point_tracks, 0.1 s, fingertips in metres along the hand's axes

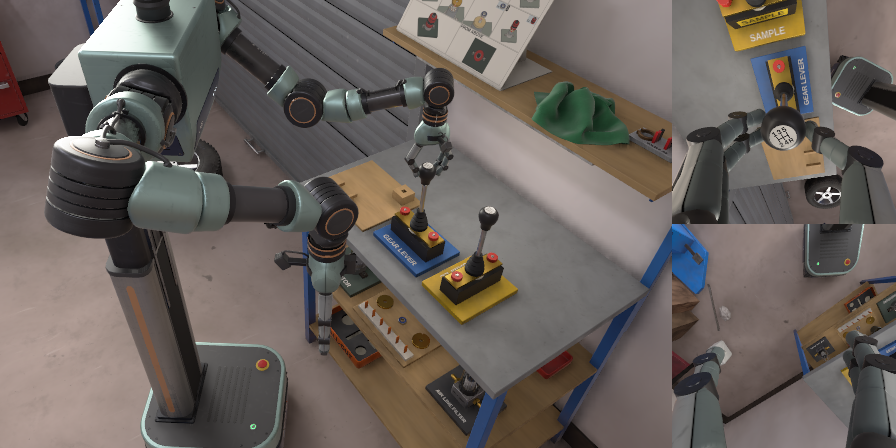R -17 149 979, -2 74 68, 3 -68 74, 126, tips 0 -75 146, 12 74 147, -12 74 147. L 234 -140 1454, -1 74 68, -95 21 -24, 38, tips 0 28 145, 12 -27 147, -12 -26 147. Base. Camera 1152, 2 -74 -68
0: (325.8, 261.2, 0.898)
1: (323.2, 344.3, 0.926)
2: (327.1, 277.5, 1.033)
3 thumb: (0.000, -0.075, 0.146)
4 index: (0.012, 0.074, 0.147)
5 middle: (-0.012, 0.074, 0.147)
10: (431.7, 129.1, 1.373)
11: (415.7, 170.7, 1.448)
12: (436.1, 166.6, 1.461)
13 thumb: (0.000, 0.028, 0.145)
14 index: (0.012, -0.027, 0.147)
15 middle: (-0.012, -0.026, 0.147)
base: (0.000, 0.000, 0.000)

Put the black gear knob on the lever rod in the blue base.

10: (431.7, 129.6, 1.375)
11: (417.5, 168.3, 1.458)
12: (434.2, 170.0, 1.454)
13 thumb: (0.000, 0.008, 0.139)
14 index: (0.012, -0.011, 0.142)
15 middle: (-0.012, -0.011, 0.143)
